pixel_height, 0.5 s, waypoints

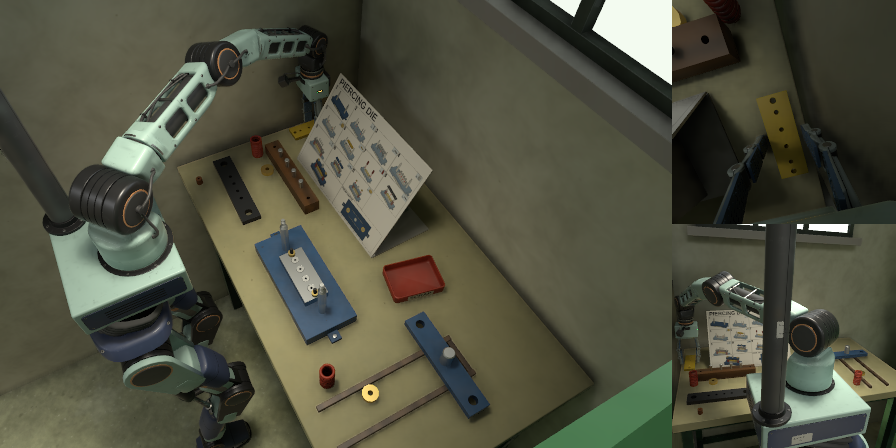R -51 1074 1188, 0 100 0, -47 0 88, 60. Base. Camera 1099, 1 80 60, 100 -2 0

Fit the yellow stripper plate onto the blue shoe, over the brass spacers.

R312122024500500500448
